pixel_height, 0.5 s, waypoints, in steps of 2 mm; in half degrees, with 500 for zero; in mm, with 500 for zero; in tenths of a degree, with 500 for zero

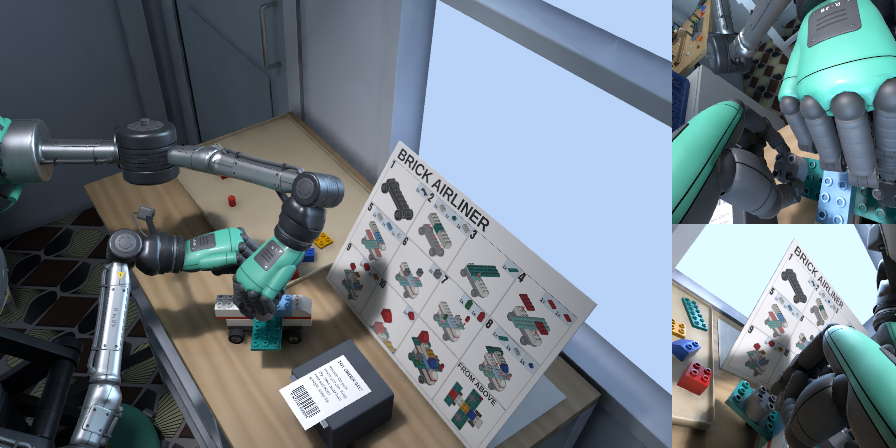R -132 783 708, 57 82 6, 79 -57 23, 0, tips 21 44 80, 17 48 125, 6 44 75, -10 40 66, -22 39 60. L -116 772 621, 0 100 0, 78 0 62, 15, tips 15 -25 124, 15 -67 125, 7 -45 62, -10 -42 56, -22 -42 51. Base. Camera 1717, 0 69 72, 100 0 0

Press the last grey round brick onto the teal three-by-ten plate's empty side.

R258269467t500501500i500500501m500500500r500500500l500500500 L258313468500511500485t501486496i502513496m500500500r499500501l501500500 B500500500
